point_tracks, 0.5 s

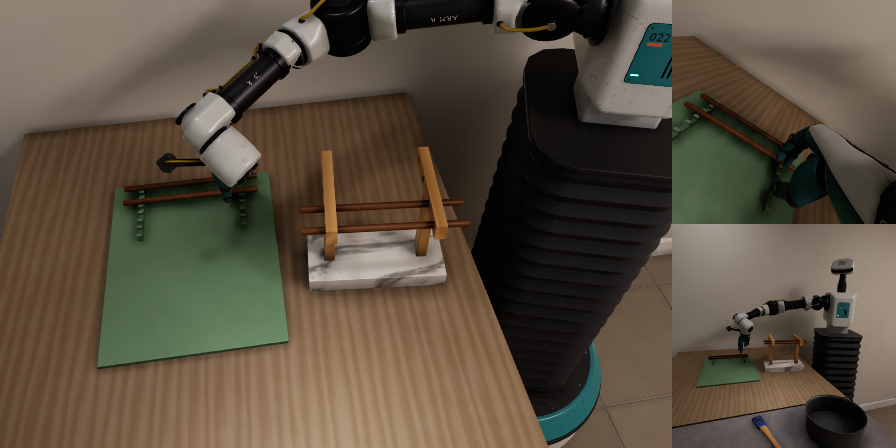R -208 -68 1136, -9 60 80, -14 -80 59, 24, tips 15 27 124, 24 67 125, 6 66 126, -10 40 66, -21 39 59. Base. Camera 924, 1 -64 -77
0: (222.2, 142.8, 1.041)
1: (226.2, 196.3, 1.123)
2: (225.5, 178.5, 1.149)
3: (0.015, 0.027, 0.124)
4: (0.024, 0.067, 0.125)
5: (0.006, 0.066, 0.126)
6: (-0.010, 0.040, 0.066)
7: (-0.021, 0.039, 0.059)
base: (0.000, 0.000, 0.000)

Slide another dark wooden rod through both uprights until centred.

0: (222.2, 143.5, 1.086)
1: (225.4, 189.2, 1.179)
2: (224.0, 170.6, 1.200)
5: (0.005, 0.067, 0.126)
7: (-0.021, 0.039, 0.060)
